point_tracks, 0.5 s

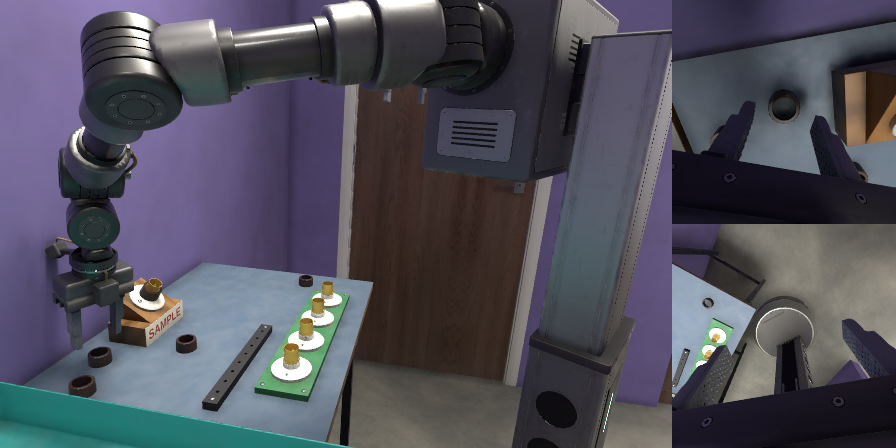R 188 -345 1182, -4 96 26, 84 -11 53, 110. L -415 189 745, -16 93 33, 56 -20 81, 56. Camera 453, 4 -96 -26
0: (407.1, 51.2, 1.151)
1: (384.9, 96.6, 1.148)
2: (420.8, 98.9, 1.216)
10: (93.6, 270.2, 0.705)
11: (117.0, 323.5, 0.776)
12: (72.8, 341.1, 0.714)

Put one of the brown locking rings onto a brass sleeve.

0: (407.5, 51.1, 1.151)
1: (385.2, 96.4, 1.148)
2: (421.1, 98.8, 1.216)
10: (95.1, 274.1, 0.708)
11: (118.0, 326.9, 0.778)
12: (74.0, 344.8, 0.716)
